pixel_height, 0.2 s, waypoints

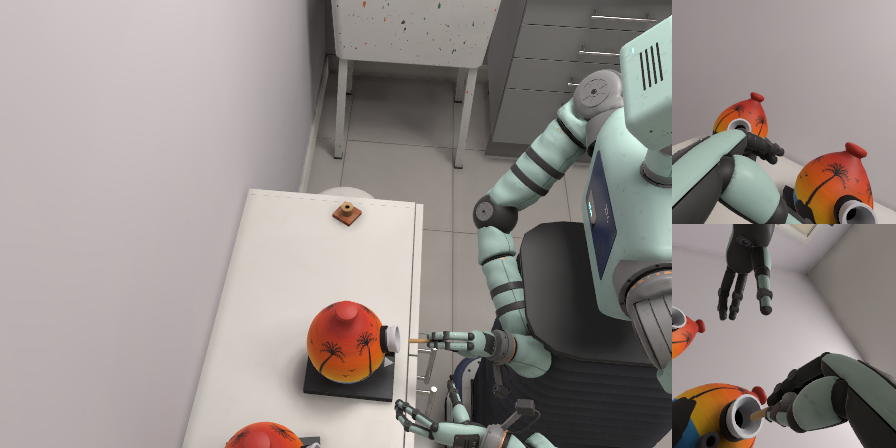R 178 1077 581, -98 14 16, -18 -95 -26, 0, tips 14 36 105, 20 46 105, 5 47 106. L 150 1040 459, -41 26 87, 91 11 40, 81, tips 13 10 103, 18 -89 104, 3 -89 105. Base. Camera 1188, 0 78 62, 100 0 0

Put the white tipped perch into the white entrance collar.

R428352078502499504500t500509497i499497499m500495498 L425396148
